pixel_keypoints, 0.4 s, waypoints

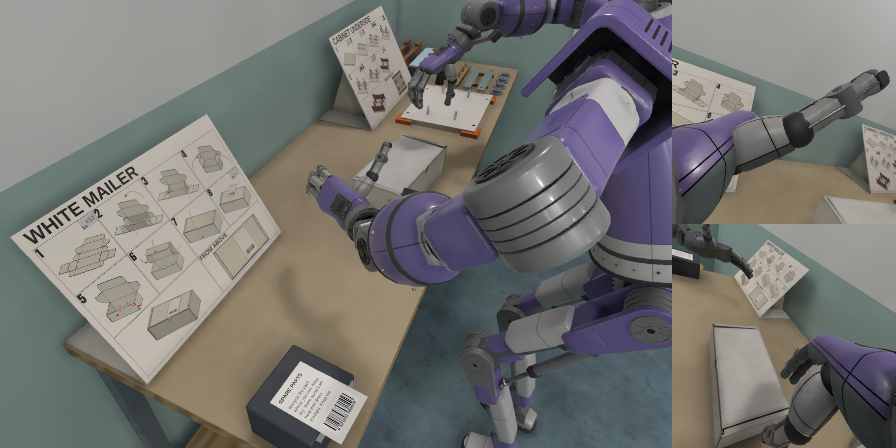R 245 -307 1103, 0 86 51, -96 14 -25, 63, tips 15 8 124, 21 85 126, 4 86 125, -13 86 122. L 26 -68 846, 19 -19 96, 87 50 -7, 81, tips 123 -20 41, 21 -115 120, 4 -117 124, -15 -115 118. Base. Camera 1455, -1 -77 -63

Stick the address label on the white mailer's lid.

R602242499611316500580319498t500500500i500500500m499500500r500500500 L501457499536466499489426499t500499501i500500500m500500500r500500500 B454531571
